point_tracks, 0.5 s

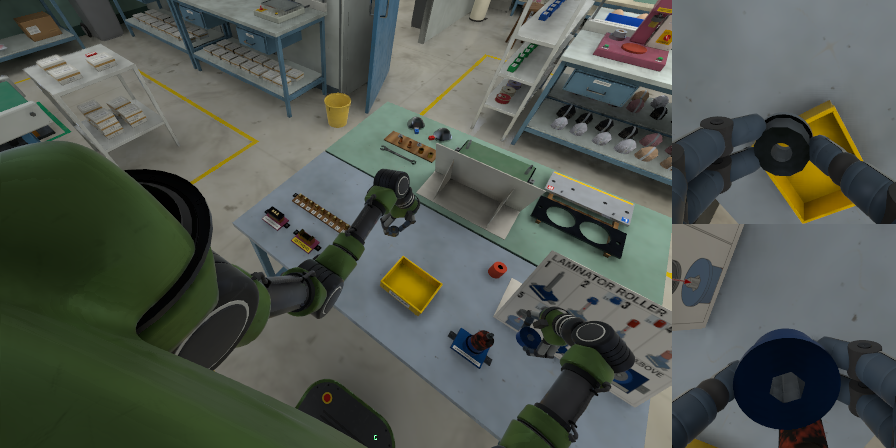R 548 324 784, -1 59 81, -12 80 -58, 39, tips 0 -29 145, 12 27 146, -12 28 146. L 199 17 934, -9 60 80, 98 -11 19, 25, tips 0 22 145, 12 -20 146, -12 -20 146. Base. Camera 1828, 0 -59 -81
0: (555.5, 324.6, 0.687)
1: (525.0, 326.2, 0.801)
2: (530.9, 347.9, 0.766)
3: (0.000, -0.029, 0.145)
4: (0.012, 0.027, 0.146)
5: (-0.012, 0.028, 0.146)
10: (403.8, 205.0, 0.838)
11: (399.8, 227.3, 0.938)
12: (387.4, 228.8, 0.930)
13: (0.000, 0.022, 0.145)
14: (0.012, -0.020, 0.146)
15: (-0.012, -0.020, 0.146)
base: (0.000, 0.000, 0.000)

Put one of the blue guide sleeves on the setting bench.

0: (534.9, 338.0, 0.785)
1: (511.6, 340.2, 0.894)
2: (514.3, 354.7, 0.869)
3: (0.000, -0.016, 0.142)
4: (0.012, 0.017, 0.143)
5: (-0.012, 0.016, 0.143)
10: (403.7, 204.9, 0.838)
11: (397.8, 227.5, 0.937)
12: (389.4, 228.5, 0.931)
13: (0.000, 0.009, 0.141)
14: (0.012, -0.010, 0.143)
15: (-0.012, -0.009, 0.142)
